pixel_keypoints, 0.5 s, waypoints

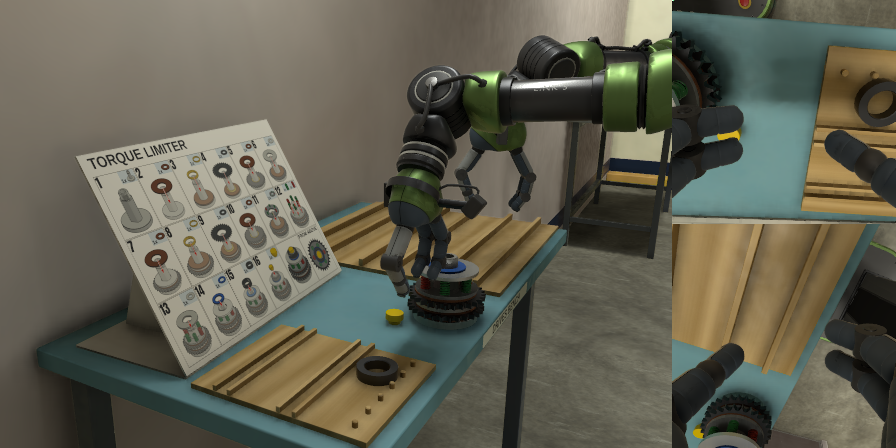R 266 -40 1083, 0 96 28, 100 2 -6, 55, tips 0 -36 145, 12 36 147, -12 36 146. L 100 79 822, 1 96 29, -52 25 -82, 50, tips 0 34 131, 12 -32 131, -12 -33 132. Base. Camera 392, 0 -96 -28

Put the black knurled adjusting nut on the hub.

R660357501634463500675464501t500500500i500500500m500499500 L544539411529703406553665421t500500500i500500500m500501500 B500500500
